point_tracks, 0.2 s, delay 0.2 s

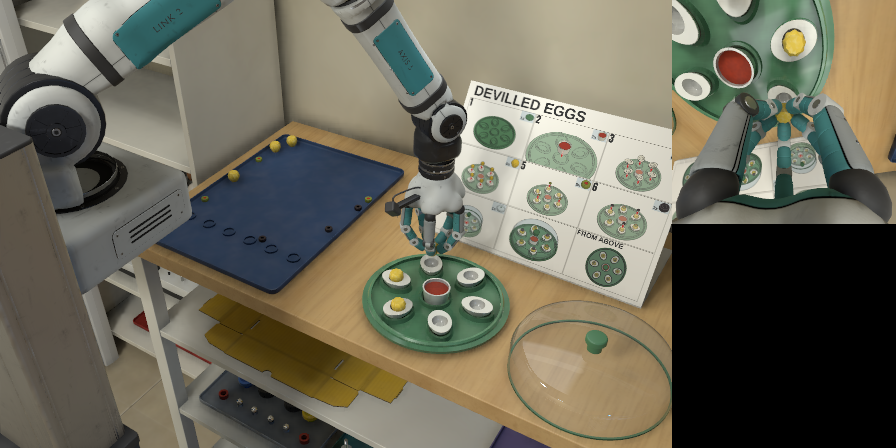R 173 33 1300, 4 81 58, 27 -57 77, 18, tips 0 -18 146, 17 -6 146, 10 14 147, -9 13 146, -16 -6 147. Base. Camera 867, -4 -81 -58
0: (434.5, 185.1, 1.230)
1: (430.0, 247.9, 1.286)
2: (433.5, 235.3, 1.315)
3: (0.000, -0.018, 0.146)
4: (0.017, -0.006, 0.146)
5: (0.010, 0.014, 0.147)
6: (-0.009, 0.013, 0.146)
7: (-0.016, -0.006, 0.147)
base: (0.000, 0.000, 0.000)

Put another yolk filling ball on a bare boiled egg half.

0: (433.9, 191.6, 1.238)
1: (430.1, 251.3, 1.299)
2: (432.3, 243.5, 1.317)
3: (0.000, -0.015, 0.145)
4: (0.012, -0.005, 0.144)
5: (0.008, 0.011, 0.145)
6: (-0.007, 0.010, 0.144)
7: (-0.011, -0.004, 0.145)
